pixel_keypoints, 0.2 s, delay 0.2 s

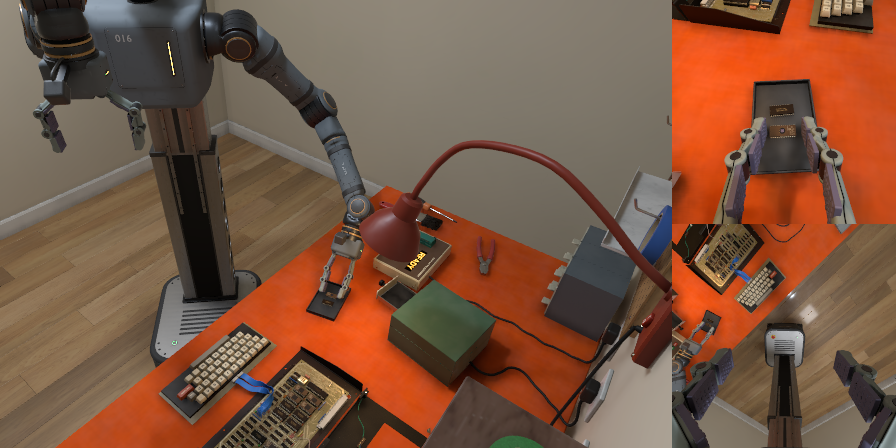R -369 -119 733, -4 78 62, -99 5 -13, 106. L -8 173 1252, -33 94 -10, -91 -29 30, 40. Camera 1704, 4 -78 -62

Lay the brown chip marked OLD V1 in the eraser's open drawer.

R243275501 L511533500488591498504600502
